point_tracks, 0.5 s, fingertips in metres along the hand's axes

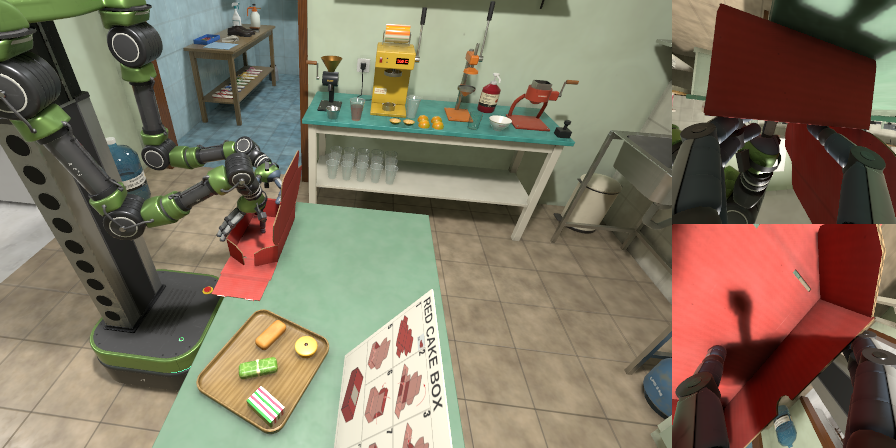R -295 26 1114, -36 80 47, -70 10 -70, 126, tips 0 -75 145, 12 74 147, -12 74 147. L -233 -80 1187, 9 88 -46, 99 -2 15, 50, tips 0 35 146, 12 -33 147, -12 -33 146. Base. Camera 1534, 4 -79 -61
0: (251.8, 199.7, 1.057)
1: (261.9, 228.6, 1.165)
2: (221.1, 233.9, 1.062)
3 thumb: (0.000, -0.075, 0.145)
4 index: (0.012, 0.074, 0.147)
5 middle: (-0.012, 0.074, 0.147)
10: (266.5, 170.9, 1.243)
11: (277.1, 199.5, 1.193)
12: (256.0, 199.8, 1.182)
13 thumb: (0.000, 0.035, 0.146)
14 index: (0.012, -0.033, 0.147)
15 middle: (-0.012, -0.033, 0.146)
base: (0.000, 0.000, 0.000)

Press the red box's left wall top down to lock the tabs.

0: (253.0, 203.6, 1.067)
1: (259.0, 233.3, 1.168)
2: (221.7, 236.0, 1.068)
3 thumb: (0.000, -0.063, 0.150)
4 index: (0.012, 0.072, 0.148)
10: (266.5, 165.4, 1.230)
11: (276.8, 194.0, 1.179)
12: (255.7, 194.0, 1.168)
13 thumb: (0.000, 0.035, 0.145)
